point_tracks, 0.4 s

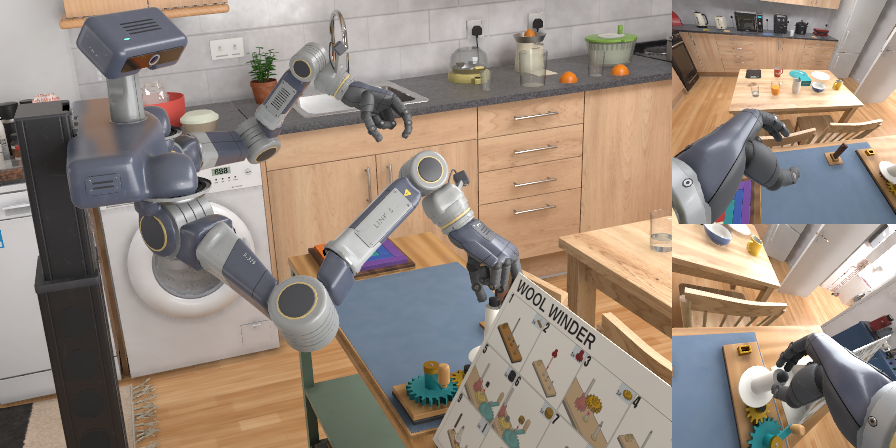R 263 119 1339, 7 93 35, 88 11 -46, 26, tips 15 26 125, 23 66 126, 6 67 125, -10 40 62, -22 39 57. L 117 -191 1698, 33 90 -30, -90 21 -37, 50, tips 15 -15 124, 24 -79 125, 6 -80 125, -10 -40 66, -22 -39 59. Base. Camera 782, -7 -93 -35
0: (493.4, 227.6, 1.296)
1: (480.4, 293.1, 1.349)
2: (507.2, 297.2, 1.328)
3: (0.015, 0.026, 0.125)
4: (0.023, 0.066, 0.126)
5: (0.006, 0.067, 0.125)
6: (-0.010, 0.040, 0.062)
7: (-0.022, 0.039, 0.057)
10: (371.3, 83.7, 1.733)
11: (376.1, 134.9, 1.685)
12: (405.4, 129.3, 1.711)
13: (0.015, -0.015, 0.124)
14: (0.024, -0.079, 0.125)
15: (0.006, -0.080, 0.125)
16: (-0.010, -0.040, 0.066)
17: (-0.022, -0.039, 0.059)
base: (0.000, 0.000, 0.000)

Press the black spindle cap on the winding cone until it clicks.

0: (493.6, 226.9, 1.295)
1: (480.9, 292.5, 1.348)
2: (507.1, 296.5, 1.327)
3: (0.015, 0.027, 0.125)
6: (-0.010, 0.040, 0.066)
7: (-0.021, 0.039, 0.060)
10: (371.2, 83.8, 1.733)
11: (376.1, 135.0, 1.685)
12: (405.3, 129.3, 1.711)
17: (-0.021, -0.039, 0.059)
